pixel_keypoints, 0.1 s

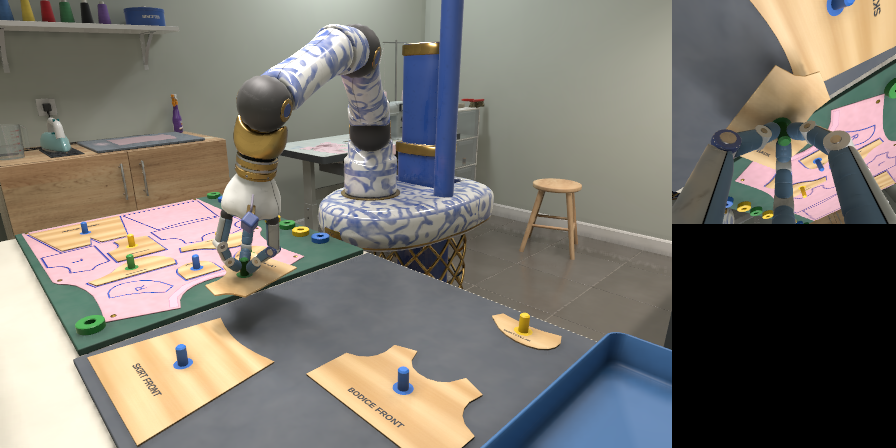R -145 59 730, -19 88 43, -90 -33 28, 9, tips 0 -13 146, 11 6 146, -11 6 146. Base. Camera 386, -3 -95 -32

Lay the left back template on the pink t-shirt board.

R392445540389548537377542530t500507496i492495495m509496495 B500500500
